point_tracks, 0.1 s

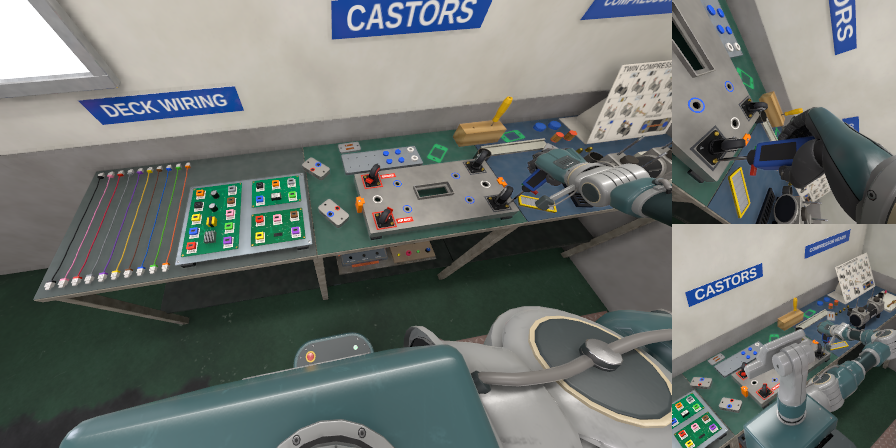R 600 -143 661, 45 11 89, -34 -90 28, 34, tips 0 21 122, 20 68 125, 4 73 125, -13 79 121, -28 88 109. Base. Head -10 60. Camera 718, 0 -50 -86
0: (555.4, 160.0, 0.555)
1: (543.7, 182.4, 0.653)
2: (532.9, 167.0, 0.669)
3: (0.000, 0.021, 0.122)
4: (0.020, 0.068, 0.125)
5: (0.004, 0.073, 0.125)
6: (-0.013, 0.079, 0.121)
7: (-0.028, 0.088, 0.109)
base: (0.000, 0.000, 0.000)
head: (-0.175, 1.046)

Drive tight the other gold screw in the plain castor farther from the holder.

0: (550.8, 164.2, 0.566)
1: (538.0, 183.9, 0.667)
2: (530.4, 173.1, 0.679)
3: (0.018, 0.064, 0.105)
4: (0.020, 0.049, 0.119)
5: (0.005, 0.058, 0.121)
6: (-0.012, 0.073, 0.120)
7: (-0.028, 0.085, 0.110)
base: (0.000, 0.000, -0.001)
head: (-0.173, 1.045)
